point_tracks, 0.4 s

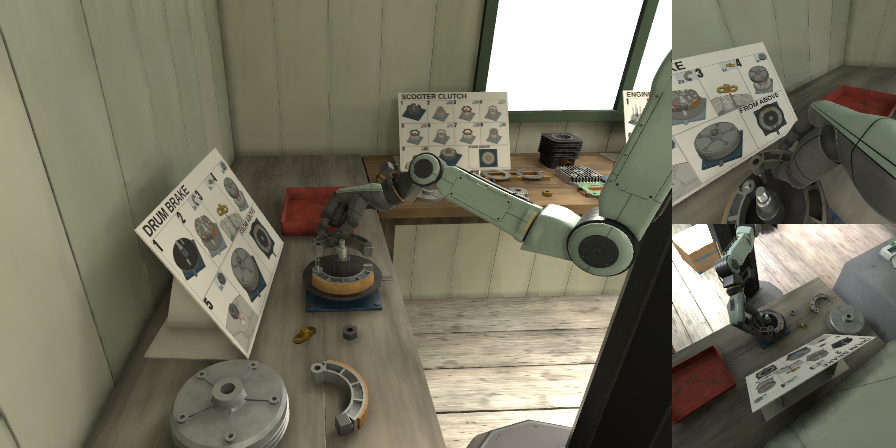R -18 27 980, -56 83 -3, -59 -37 72, 7, tips 19 37 148, 22 73 150, 8 54 76, -14 51 67. Camera 575, 0 -89 -45
0: (356.8, 191.1, 0.984)
1: (330.5, 237.6, 0.970)
2: (323.5, 232.8, 0.989)
3: (0.019, 0.037, 0.148)
4: (0.022, 0.073, 0.150)
5: (0.008, 0.054, 0.076)
6: (-0.014, 0.051, 0.067)

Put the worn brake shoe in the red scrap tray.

0: (353.3, 166.8, 1.023)
1: (325.0, 209.6, 1.019)
2: (321.0, 206.5, 1.034)
3: (0.024, 0.056, 0.142)
4: (0.025, 0.054, 0.143)
5: (0.008, 0.054, 0.075)
6: (-0.013, 0.050, 0.068)
